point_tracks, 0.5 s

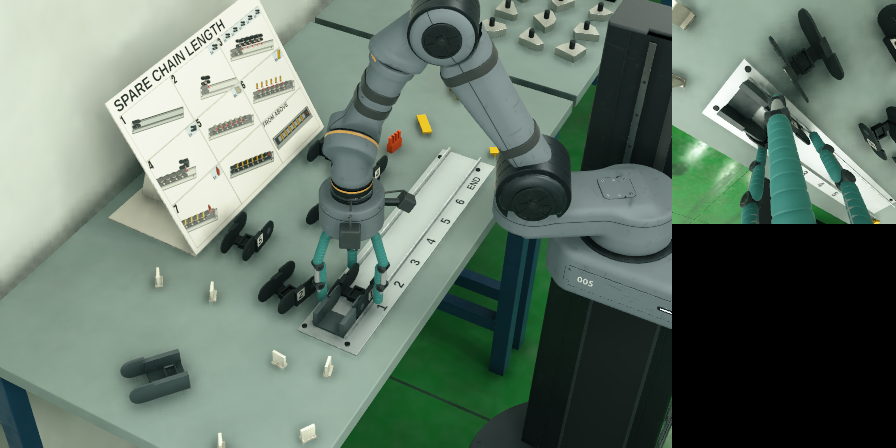R 24 98 1754, 0 74 67, -84 -36 41, 87. Base. Camera 1272, 0 -74 -67
0: (350.4, 228.7, 1.674)
1: (378.0, 296.2, 1.732)
2: (322.5, 270.8, 1.776)
base: (0.000, 0.000, 0.000)

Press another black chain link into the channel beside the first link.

0: (320.1, 202.1, 1.641)
1: (349.7, 272.5, 1.698)
2: (293.2, 245.6, 1.744)
